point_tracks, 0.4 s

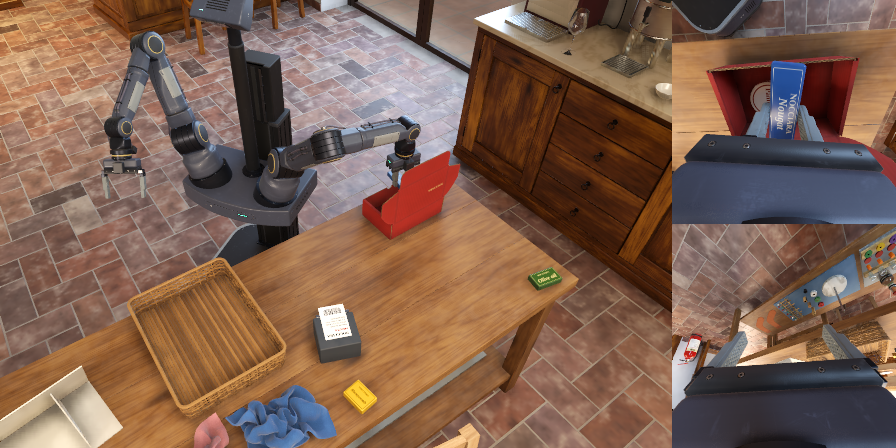R -714 -100 1797, 2 97 22, 100 -2 2, 110. L 231 -153 1881, 0 71 71, 90 -31 31, 39. Base. Camera 2112, 0 -71 -71
0: (120.9, 158.1, 1.770)
1: (105.5, 193.9, 1.795)
2: (143.9, 193.1, 1.798)
10: (403.1, 153.1, 1.796)
11: (407.1, 177.7, 1.890)
12: (392.9, 182.5, 1.872)
base: (0.000, 0.000, 0.000)

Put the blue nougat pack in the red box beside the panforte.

0: (121.1, 158.0, 1.770)
1: (105.6, 193.8, 1.795)
2: (144.0, 193.1, 1.798)
10: (419.3, 162.0, 1.837)
11: (421.3, 185.1, 1.934)
12: (409.9, 191.0, 1.911)
